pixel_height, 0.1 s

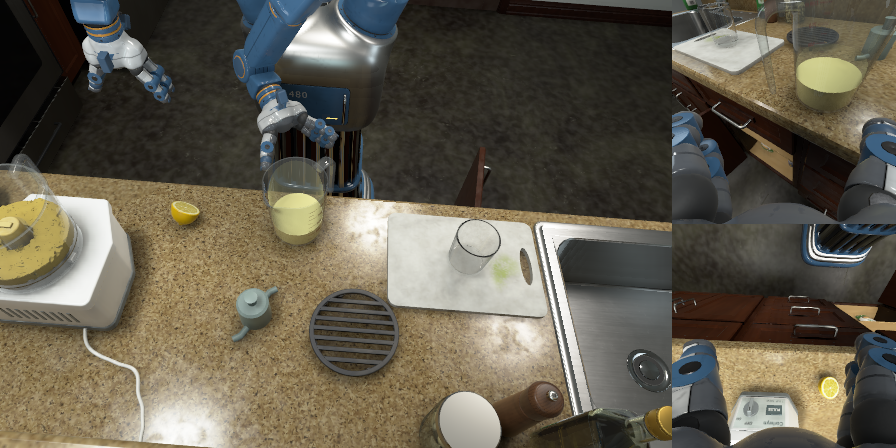R -388 606 712, 0 100 0, 100 0 -7, 115, tips 0 -72 116, 15 70 117, -15 70 117. L -51 707 645, 47 37 -80, -86 0 -51, 115, tips 0 78 111, 15 -77 113, -15 -75 116. Camera 1238, 3 84 55, 100 -4 0

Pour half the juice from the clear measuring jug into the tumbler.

R128085632 L278160530489500494500i500500500m500497497
